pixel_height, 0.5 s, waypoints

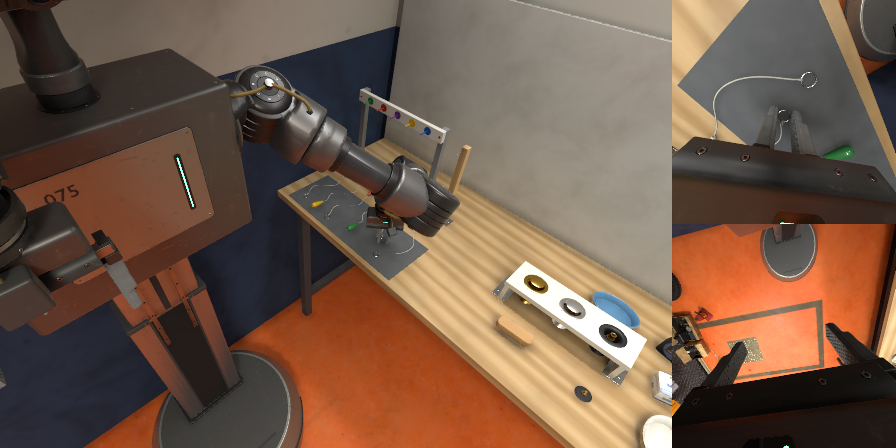R -243 325 172, 0 100 0, 72 0 69, 110. L 181 862 796, 6 100 5, -99 5 14, 19. Base. Camera 883, 2 71 71, 100 -3 0

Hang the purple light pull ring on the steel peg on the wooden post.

R065331558500500500500 L390218070514418451497 B500500500
